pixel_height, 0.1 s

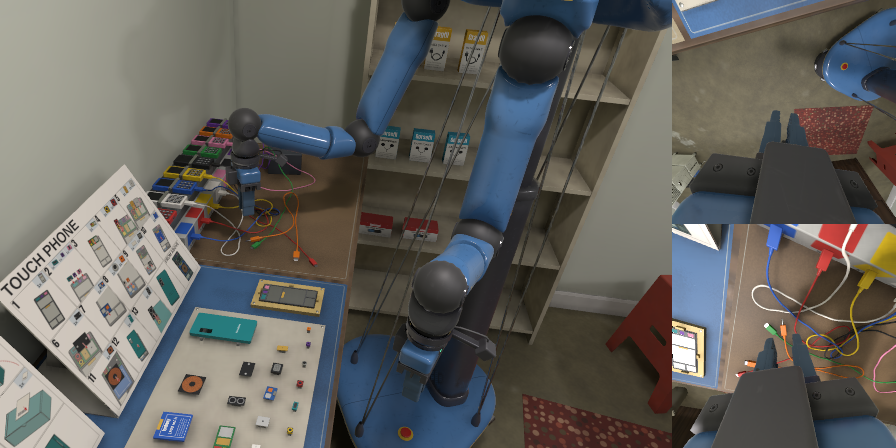R -173 685 1078, 0 100 0, -40 0 92, 25. L 186 679 543, 0 100 0, 49 0 87, 13. Base. Camera 792, 4 55 83, 100 -8 0

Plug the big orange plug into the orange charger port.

R265213106500452500500 L413387112 B500500500
